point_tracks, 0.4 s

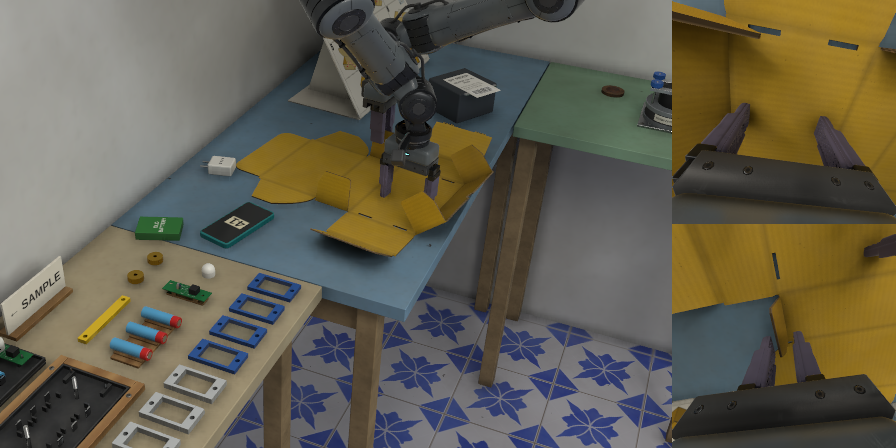R 96 -190 1863, -3 83 55, -51 46 -73, 26. L 140 -53 1740, -4 84 55, -84 -32 43, 85. Base. Camera 913, 4 -84 -54
0: (384.3, 79.7, 1.797)
1: (385.7, 128.2, 1.879)
2: (375.3, 136.7, 1.846)
10: (411.3, 141.7, 1.675)
11: (382.9, 187.7, 1.763)
12: (429.8, 204.2, 1.718)
base: (0.000, 0.000, 0.000)

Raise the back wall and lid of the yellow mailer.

0: (384.5, 80.2, 1.796)
1: (385.2, 129.2, 1.877)
2: (376.2, 136.5, 1.847)
10: (411.6, 146.5, 1.675)
11: (383.3, 192.2, 1.764)
12: (430.1, 209.2, 1.717)
